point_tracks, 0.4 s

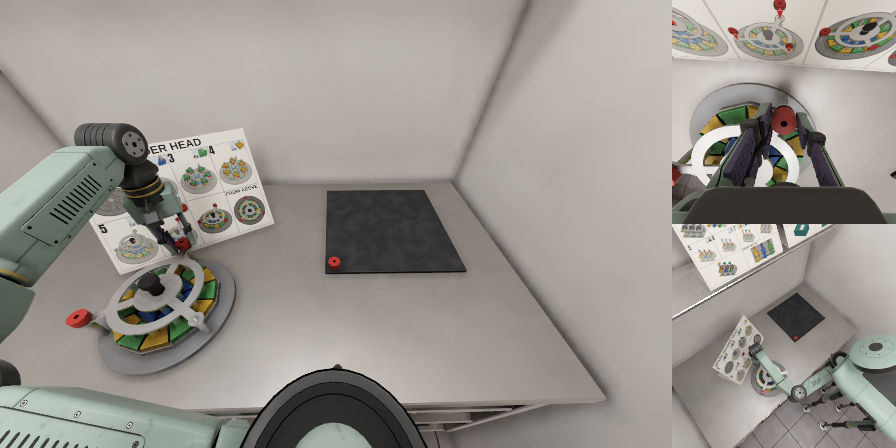R -382 43 553, 0 73 68, 85 -36 38, 30. Base. Camera 509, 0 -73 -68
0: (153.5, 201.5, 0.472)
1: (168.9, 244.3, 0.544)
2: (191.4, 236.5, 0.563)
base: (0.000, 0.000, 0.000)

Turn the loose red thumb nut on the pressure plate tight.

0: (152.3, 201.2, 0.471)
1: (164.7, 244.5, 0.542)
2: (194.1, 235.3, 0.564)
